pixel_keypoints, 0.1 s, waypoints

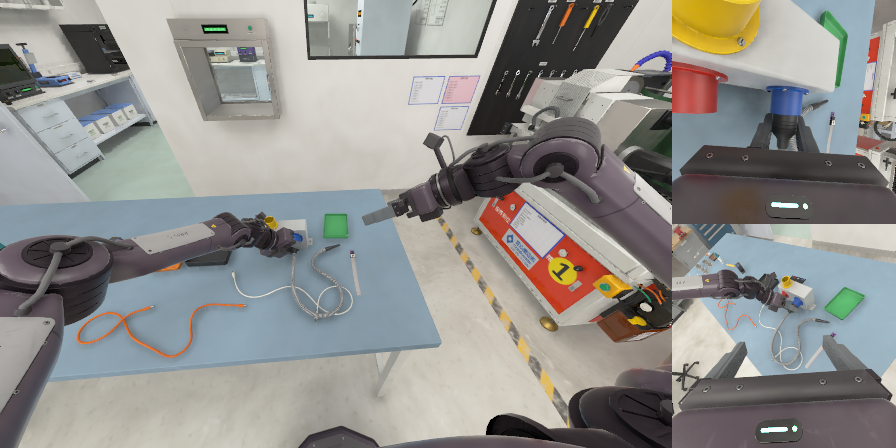R 102 -27 490, -70 27 66, 59 -30 75, 110. L -137 89 786, 51 31 80, 82 -47 -33, 30. Camera 640, 0 -74 -67

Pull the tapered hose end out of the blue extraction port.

R599450500531492500557470500 L435526497463536504458540491
